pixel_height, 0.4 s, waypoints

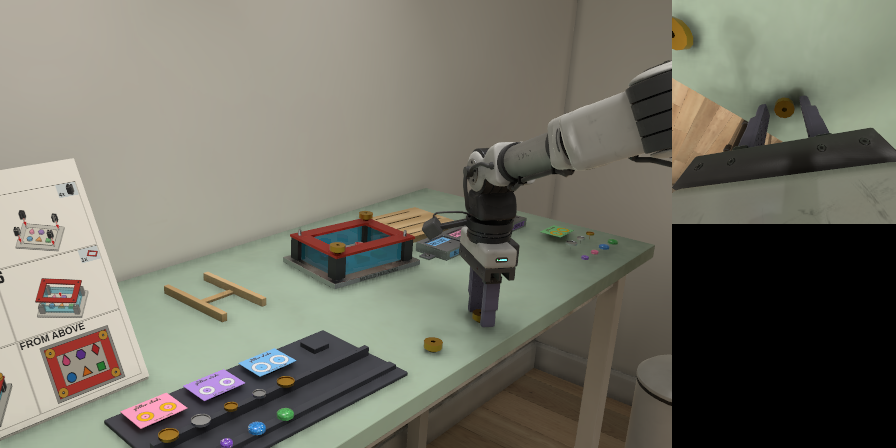R 237 481 1036, 1 100 0, -17 0 98, 44. Base. Camera 499, 1 32 95, 100 -3 0

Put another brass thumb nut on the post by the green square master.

R481310017500500500472 B500500500
